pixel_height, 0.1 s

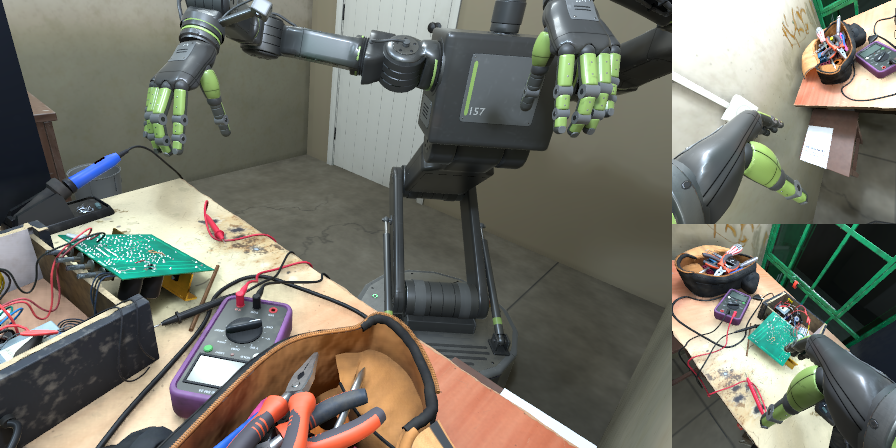R -191 196 614, 16 98 -9, -39 -2 -92, 96, tips 15 -12 123, 21 106 124, 4 106 125, -13 107 122, -28 104 102. L 281 108 545, 0 100 0, 1 0 100, 96, tips 15 12 123, 21 -106 124, 4 -106 125, -13 -107 122, -28 -104 102. Camera 358, 3 47 88, 100 -7 0

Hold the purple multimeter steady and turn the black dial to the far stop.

R184149154499520492500 L544112249
